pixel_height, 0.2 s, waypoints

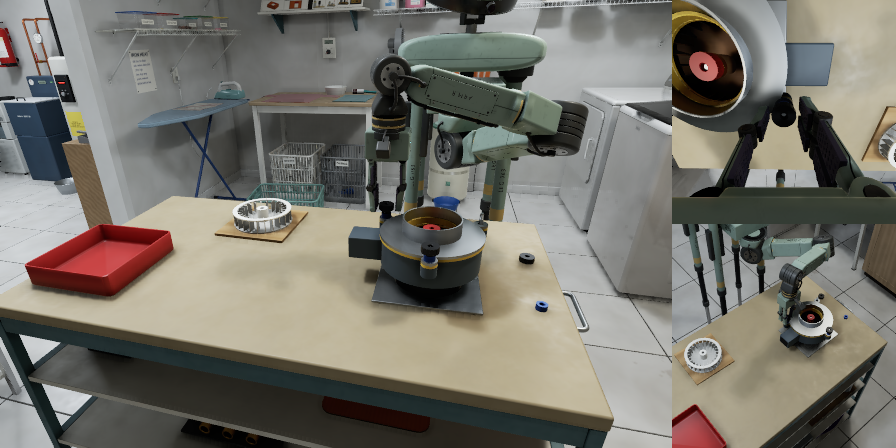R 95 308 769, 0 100 1, -97 0 24, 37. Base. Camera 456, -1 42 91, 100 3 0

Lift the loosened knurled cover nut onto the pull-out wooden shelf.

R386200148500556500500 B500500500
